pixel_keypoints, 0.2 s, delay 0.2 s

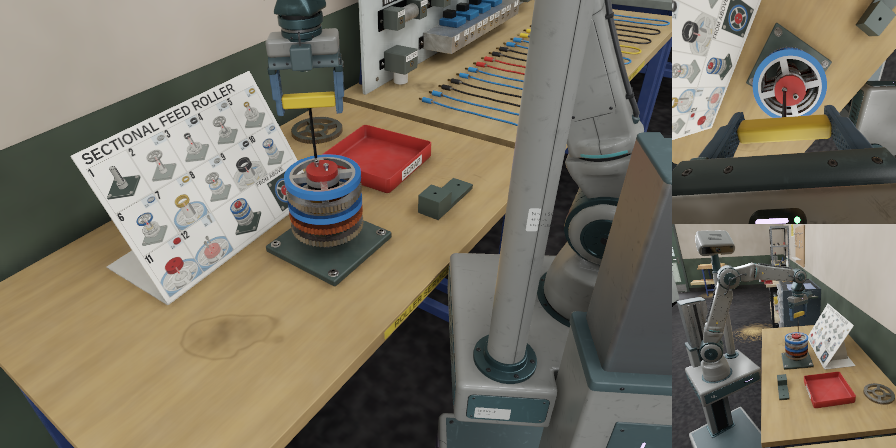R -44 -199 929, 7 81 59, 100 -3 -9, 89. Base. Camera 682, -7 -80 -59

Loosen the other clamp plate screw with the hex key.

R466216501458310532490337470 B500500500
